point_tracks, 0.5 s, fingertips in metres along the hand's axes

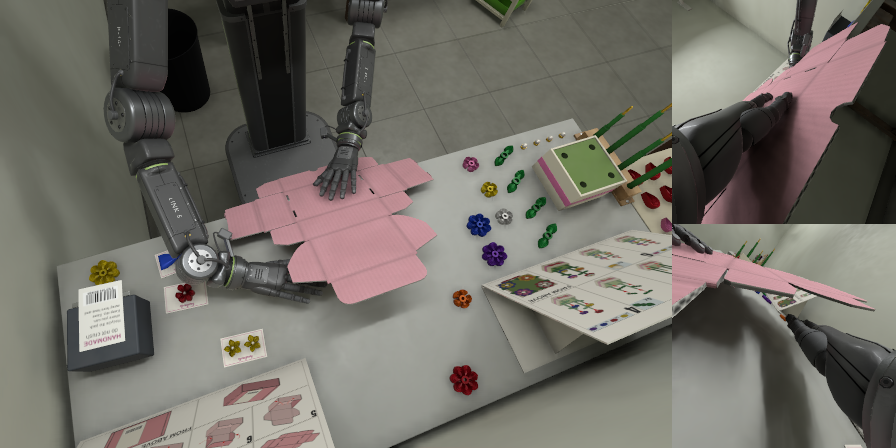R -98 124 808, 39 38 84, 91 -6 -40, 23, tips 47 87 62, 23 120 82, 4 126 89, -15 122 82, -33 101 74. L 1 -76 943, -6 92 39, 23 -37 90, 36, tips 55 -78 69, 29 -123 78, 5 -132 81, -20 -125 77, -42 -104 68. Base. Camera 1584, 7 -37 -93
0: (257.9, 264.7, 0.708)
1: (280.7, 280.7, 0.817)
2: (298.2, 280.7, 0.800)
3 thumb: (0.047, 0.087, 0.062)
4 index: (0.023, 0.120, 0.082)
5 middle: (0.004, 0.126, 0.089)
6 ring: (-0.015, 0.122, 0.082)
7 little: (-0.033, 0.101, 0.074)
10: (338.7, 144.6, 0.896)
11: (338.0, 189.3, 0.968)
12: (332.8, 196.0, 0.917)
13 thumb: (0.055, -0.078, 0.069)
14 index: (0.029, -0.123, 0.078)
15 middle: (0.005, -0.132, 0.081)
16 ring: (-0.020, -0.125, 0.077)
17 little: (-0.042, -0.104, 0.068)
base: (0.000, 0.000, 0.000)

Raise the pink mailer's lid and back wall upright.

0: (281.4, 250.0, 0.668)
1: (299.7, 266.3, 0.780)
2: (318.9, 263.0, 0.767)
5 middle: (0.004, 0.128, 0.086)
7 little: (-0.034, 0.103, 0.071)
10: (341.7, 146.4, 0.876)
11: (337.3, 182.9, 0.976)
12: (332.0, 197.0, 0.921)
13 thumb: (0.060, -0.065, 0.079)
14 index: (0.029, -0.123, 0.077)
15 middle: (0.005, -0.132, 0.082)
16 ring: (-0.019, -0.122, 0.080)
17 little: (-0.042, -0.103, 0.069)
